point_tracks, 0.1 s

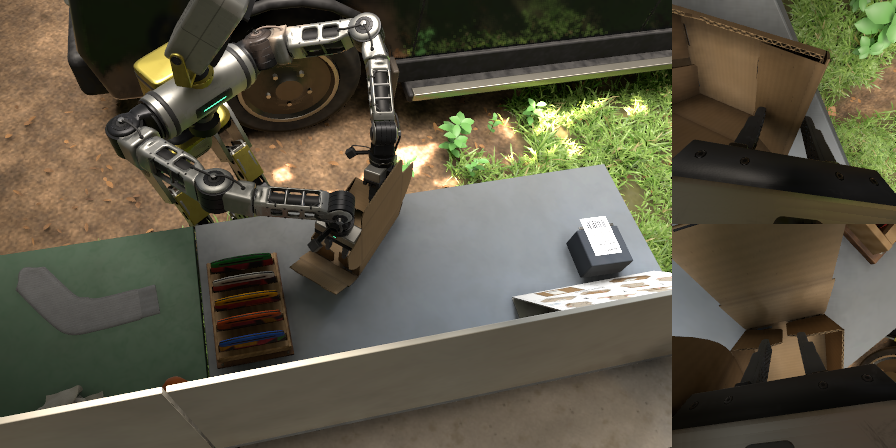R 3 65 1451, -4 50 87, -86 -46 22, 37. L 115 -72 1558, -3 76 65, 48 -55 68, 50. Base. Camera 2146, 5 -50 -87
0: (338.2, 225.1, 1.347)
1: (345.6, 253.2, 1.445)
2: (326.6, 242.9, 1.457)
10: (380.1, 161.2, 1.480)
11: (381.9, 190.7, 1.582)
12: (370.9, 203.9, 1.534)
base: (0.000, 0.000, 0.000)

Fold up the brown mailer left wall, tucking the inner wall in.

0: (338.2, 226.7, 1.353)
1: (345.4, 254.5, 1.451)
2: (326.0, 243.9, 1.464)
10: (374.6, 166.5, 1.480)
11: (382.9, 192.6, 1.583)
12: (371.4, 207.8, 1.544)
